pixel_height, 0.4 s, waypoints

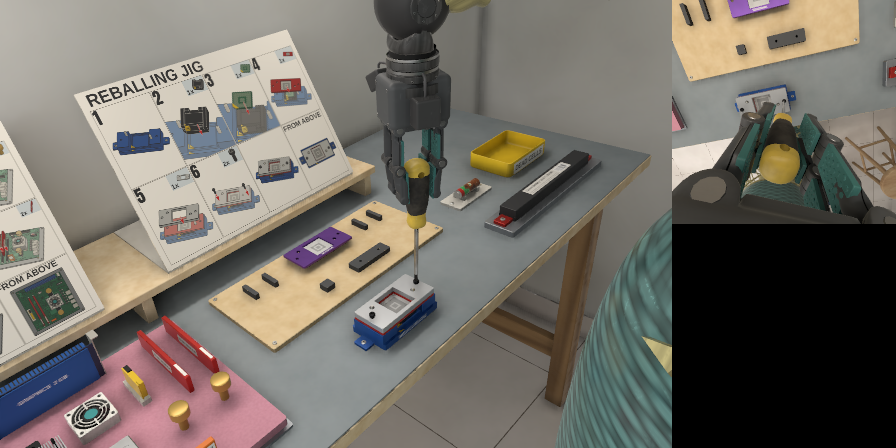R 73 361 672, -1 100 0, 96 1 28, 31. Camera 570, -5 53 85, 100 9 0

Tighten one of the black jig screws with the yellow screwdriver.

R413182208499602499492
